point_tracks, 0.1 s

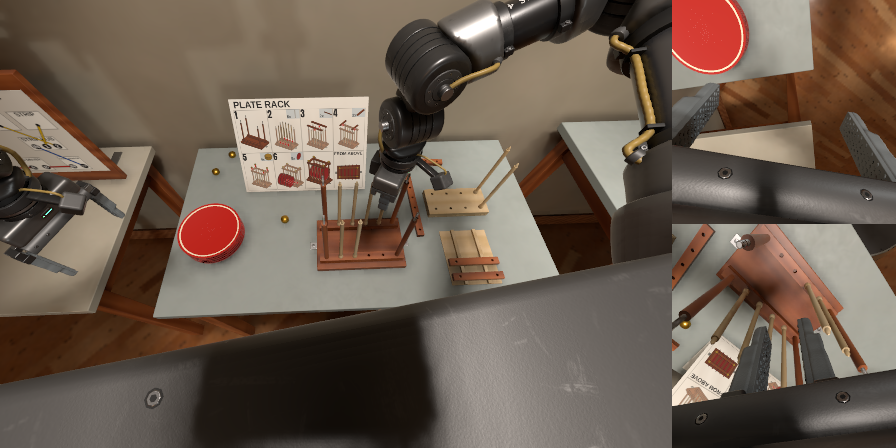R 109 -54 582, 0 48 88, -46 78 -43, 26. L -439 28 487, 0 48 88, -33 83 -45, 110. Base. Head -11 61. Camera 1573, 0 -48 -88
0: (396.9, 159.6, 0.477)
1: (389.6, 190.1, 0.592)
2: (381.6, 205.7, 0.572)
10: (24.2, 202.0, 0.382)
11: (63.0, 271.3, 0.458)
12: (116.5, 209.4, 0.517)
base: (0.000, 0.000, 0.000)
head: (-0.185, 1.069)

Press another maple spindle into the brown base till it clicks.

0: (424.4, 148.2, 0.481)
1: (412.0, 180.7, 0.596)
2: (404.7, 196.0, 0.576)
10: (25.0, 201.3, 0.382)
11: (63.5, 270.7, 0.458)
12: (117.0, 208.9, 0.516)
